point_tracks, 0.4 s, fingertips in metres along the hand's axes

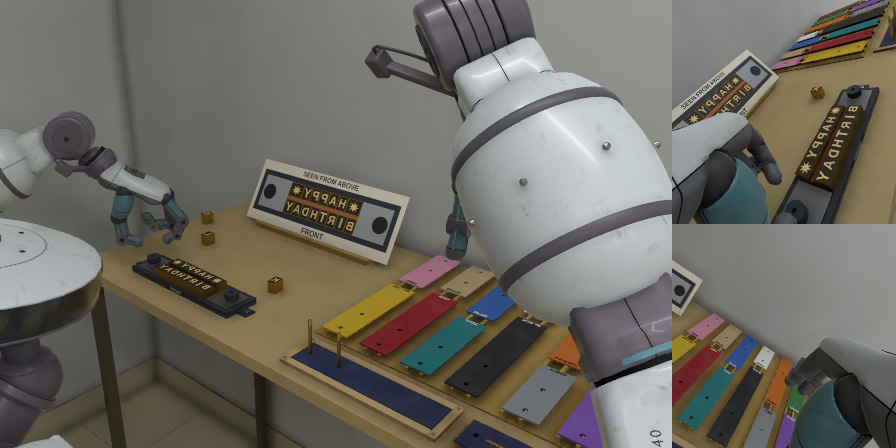R 173 1 725, -1 92 38, 64 -29 71, 119, tips 21 -14 152, 30 130 154, 6 130 155. L -353 40 1238, 6 94 34, -98 12 -15, 20, tips 24 -30 133, 25 -86 135, 9 -54 92. Base. Camera 562, 1 -92 -38
0: (499.2, 119.3, 0.679)
1: (456.8, 242.7, 0.675)
2: (515.2, 207.3, 0.774)
3 thumb: (0.021, -0.014, 0.152)
4 index: (0.030, 0.130, 0.154)
5 middle: (0.006, 0.130, 0.155)
10: (142.6, 184.1, 1.197)
11: (142.2, 244.8, 1.235)
12: (163.2, 242.2, 1.241)
13 thumb: (0.024, -0.030, 0.133)
14 index: (0.025, -0.086, 0.135)
15 middle: (0.009, -0.054, 0.092)
base: (0.000, 0.000, 0.000)

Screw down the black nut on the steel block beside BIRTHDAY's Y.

0: (499.4, 119.3, 0.679)
1: (456.9, 242.8, 0.675)
2: (515.3, 207.3, 0.774)
10: (134.5, 173.4, 1.178)
11: (128.0, 236.2, 1.213)
12: (159.8, 231.5, 1.229)
13 thumb: (0.020, -0.016, 0.148)
14 index: (0.022, -0.098, 0.148)
15 middle: (0.009, -0.054, 0.093)
